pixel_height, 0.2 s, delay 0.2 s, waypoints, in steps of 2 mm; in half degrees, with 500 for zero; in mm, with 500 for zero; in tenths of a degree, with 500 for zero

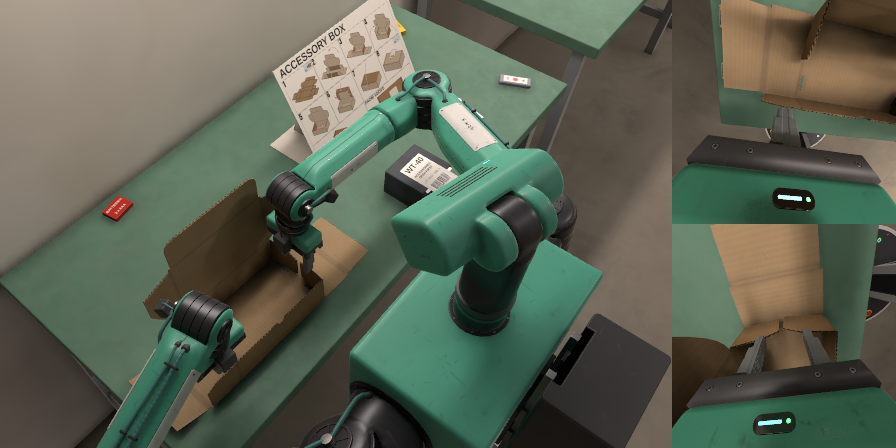R -87 1084 720, 0 100 1, 75 1 -66, 55. L -217 1047 462, -5 100 7, 66 -2 75, 0. Base. Camera 2017, 0 80 60, 100 0 0

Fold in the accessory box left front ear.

R297259464501500500501 L219382485493500495500 B500500500
